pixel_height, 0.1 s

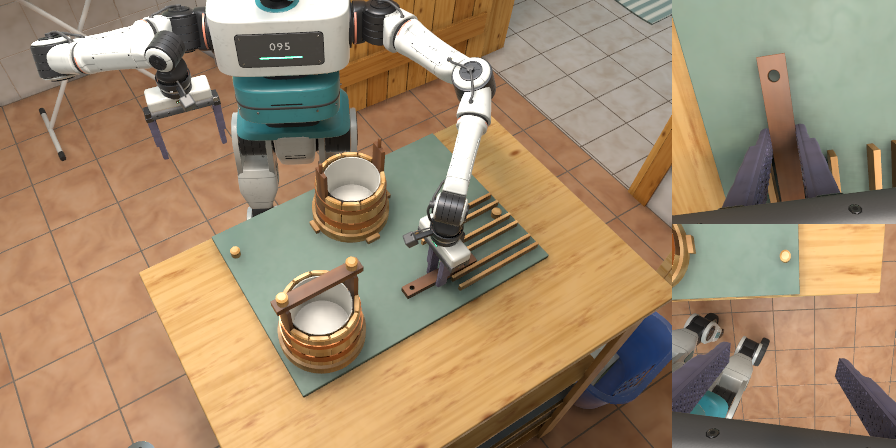R -343 1018 959, 0 100 0, -94 0 -34, 122. L 208 1255 751, 0 100 0, -49 0 87, 27. Base. Camera 1282, -2 81 58, 100 2 0

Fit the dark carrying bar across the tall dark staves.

R193143264500500500500 L436274028500500500473
